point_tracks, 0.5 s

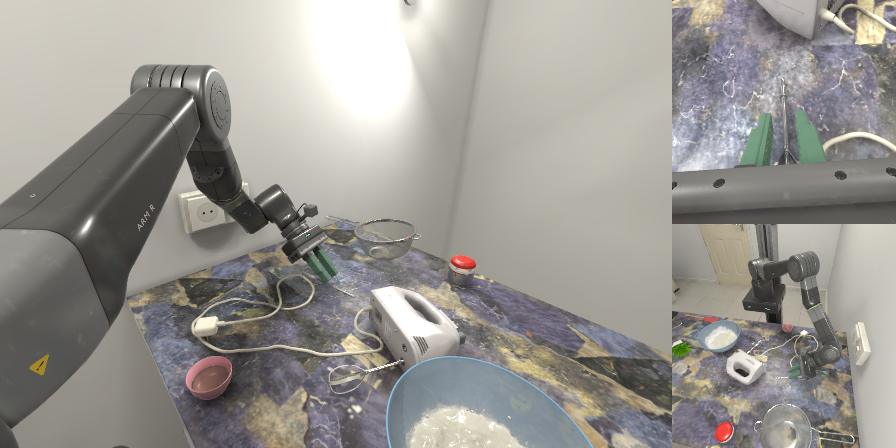R -18 124 751, 60 79 -7, -53 34 -78, 22. Camera 457, 1 -91 -40
0: (298.6, 234.5, 0.759)
1: (332.3, 269.6, 0.768)
2: (323.0, 277.6, 0.735)

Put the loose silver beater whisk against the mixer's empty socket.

0: (302.9, 244.6, 0.762)
1: (336.5, 279.5, 0.770)
2: (327.3, 287.9, 0.738)
